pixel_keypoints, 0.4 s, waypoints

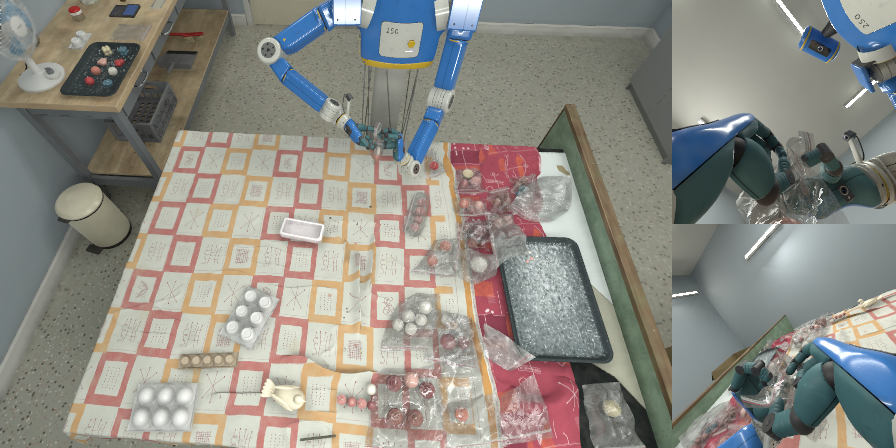R 163 -324 1431, 96 19 21, -6 86 -51, 24, tips 16 20 106, 16 75 108, 6 43 73. L 154 -335 1411, -94 -22 -26, -33 47 82, 0, tips 17 -42 104, 19 -54 106, 6 -45 63. Base. Camera 2072, -1 -51 -86

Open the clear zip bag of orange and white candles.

R506362497536363496536379493t500499500i500500500m500501500 L568379500538369500541364500t504484490i503514491m500500501 B501500500
